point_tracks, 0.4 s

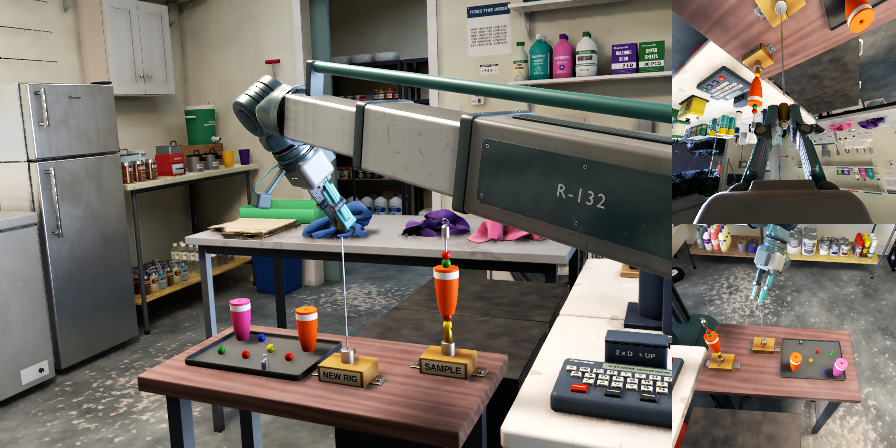R 9 -10 1096, 52 73 45, -55 -12 83, 14. Camera 1229, -5 -99 -16
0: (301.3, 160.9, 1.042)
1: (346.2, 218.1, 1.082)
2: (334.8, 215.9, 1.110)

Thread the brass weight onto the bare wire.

0: (302.3, 178.8, 1.047)
1: (346.1, 234.9, 1.089)
2: (336.3, 232.6, 1.112)
